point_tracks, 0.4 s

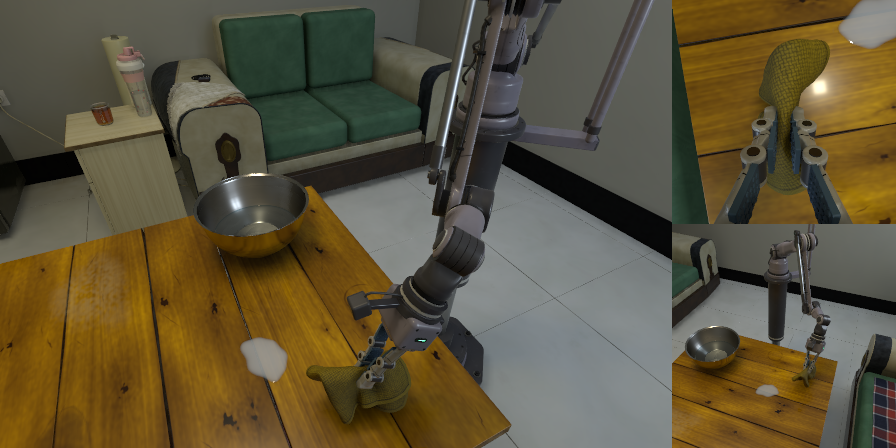R 45 220 569, -44 79 43, -26 -57 78, 9. Camera 1227, -1 -80 -60
0: (407.3, 315.8, 0.517)
1: (368.3, 379.8, 0.558)
2: (362.0, 362.7, 0.580)

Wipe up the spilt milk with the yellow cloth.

0: (356.3, 323.1, 0.522)
1: (306.7, 382.9, 0.552)
2: (303.2, 367.9, 0.571)
